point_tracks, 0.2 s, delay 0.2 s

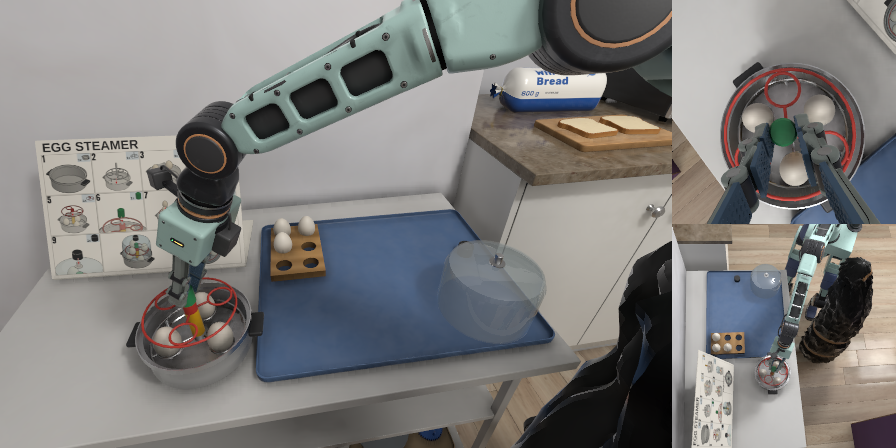R -237 100 554, -39 68 62, 28 -55 79, 24. Base. Camera 544, 0 -82 -57
0: (196.1, 236.2, 0.480)
1: (176.4, 296.3, 0.536)
2: (193.7, 277.0, 0.571)
base: (0.000, 0.000, 0.000)

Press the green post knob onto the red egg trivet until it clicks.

0: (194.0, 231.3, 0.474)
1: (177.6, 290.3, 0.536)
2: (191.0, 275.4, 0.562)
